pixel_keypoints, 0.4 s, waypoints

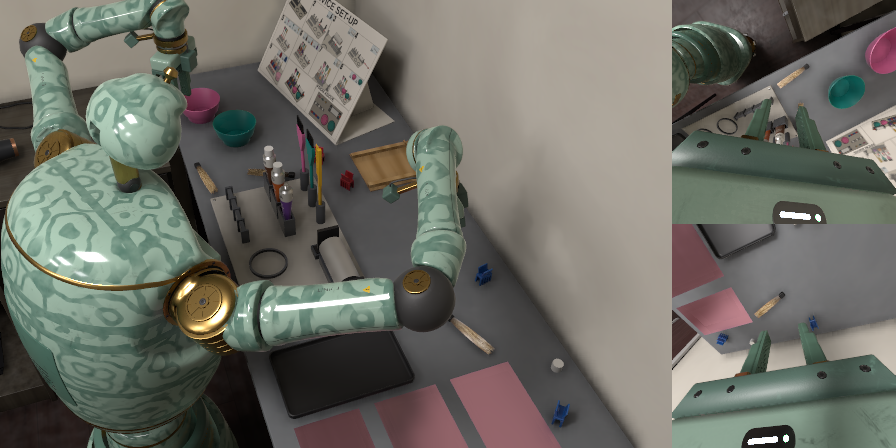R 203 30 1320, 19 73 66, -24 -62 75, 40. L -338 -280 1557, 0 71 70, 33 -66 67, 36. Base. Camera 1160, 0 -71 -70

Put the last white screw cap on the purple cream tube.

R624482499647562500620545495 L337235500 B500500500
